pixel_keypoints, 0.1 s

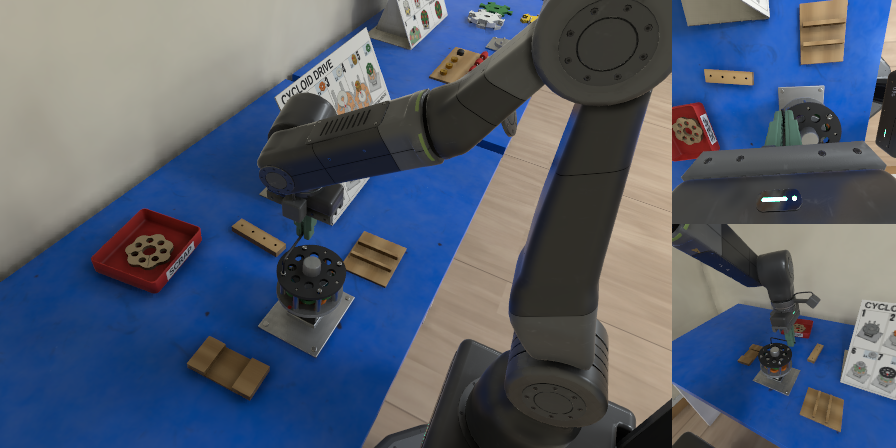R -52 10 817, -5 61 79, 90 38 -24, 3. Base. Camera 736, 9 -72 -69

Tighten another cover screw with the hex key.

R472438498469507497478514498 B500500500
